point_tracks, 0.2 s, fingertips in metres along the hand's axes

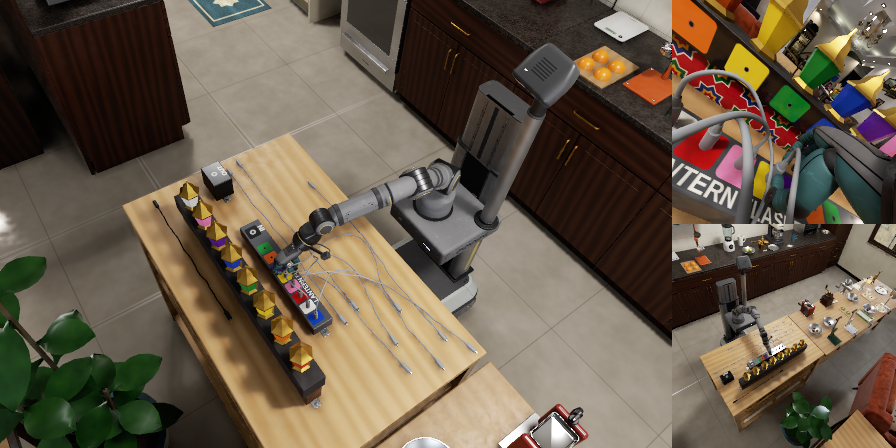R -158 150 1608, -13 68 72, -92 19 -35, 8, tips 14 24 91, 15 54 91, 6 36 62. Base. Camera 1444, 5 -60 -80
0: (286.1, 246.7, 1.521)
1: (287.9, 270.9, 1.613)
2: (279.2, 273.0, 1.603)
3 thumb: (0.014, 0.024, 0.091)
4 index: (0.015, 0.054, 0.091)
5 middle: (0.006, 0.036, 0.062)
base: (0.000, 0.000, 0.000)

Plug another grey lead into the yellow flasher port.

0: (286.6, 244.9, 1.513)
1: (287.9, 269.5, 1.604)
2: (279.1, 271.5, 1.594)
3 thumb: (0.015, 0.025, 0.091)
4 index: (0.014, 0.054, 0.092)
5 middle: (0.005, 0.036, 0.063)
